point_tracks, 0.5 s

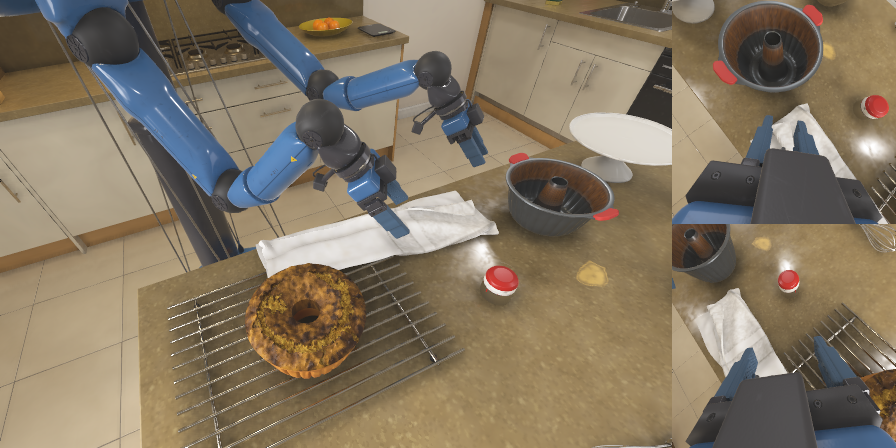R 118 -21 630, 64 59 49, -12 70 -70, 82. L 333 -159 788, 59 72 37, -42 66 -63, 32. Camera 614, -4 -72 -69
0: (359.3, 168.8, 0.571)
1: (397.9, 194.3, 0.666)
2: (398.5, 231.7, 0.594)
10: (454.2, 111.6, 0.744)
11: (476.0, 160.9, 0.772)
12: (479.4, 149.0, 0.804)

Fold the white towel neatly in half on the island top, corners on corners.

0: (428.3, 177.5, 0.524)
1: (458.4, 198.4, 0.622)
2: (476.0, 238.7, 0.549)
10: (457.6, 111.7, 0.707)
11: (485.4, 158.2, 0.744)
12: (481.6, 145.5, 0.781)
